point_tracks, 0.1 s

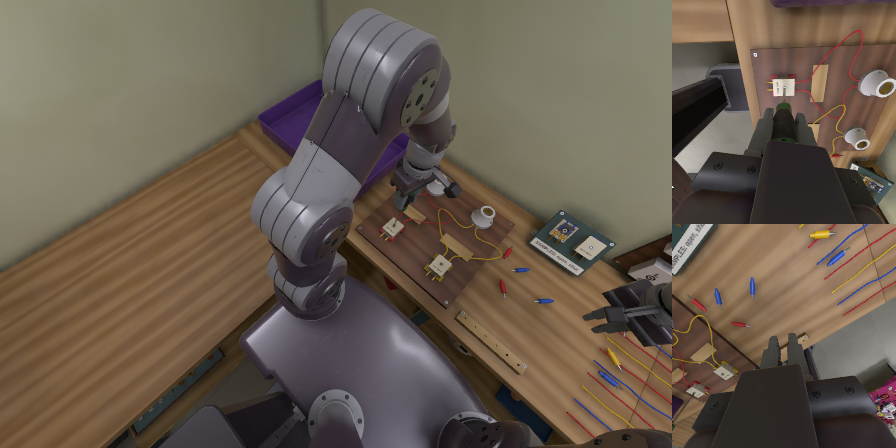R 524 196 551, 1 48 88, 31 83 -46, 14. L 174 -61 694, 0 48 88, 85 -46 25, 31. Base. Camera 749, 0 -48 -88
0: (658.4, 308.2, 0.446)
1: (590.7, 312.4, 0.559)
2: (603.4, 329.4, 0.543)
10: (416.7, 167.8, 0.588)
11: (411.9, 194.5, 0.700)
12: (396.2, 203.3, 0.688)
base: (0.000, 0.000, 0.000)

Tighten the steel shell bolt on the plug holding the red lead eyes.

0: (658.4, 308.0, 0.446)
1: (590.7, 312.3, 0.559)
2: (603.4, 329.2, 0.543)
10: (415.9, 168.1, 0.590)
11: (411.5, 199.1, 0.696)
12: (395.5, 199.6, 0.695)
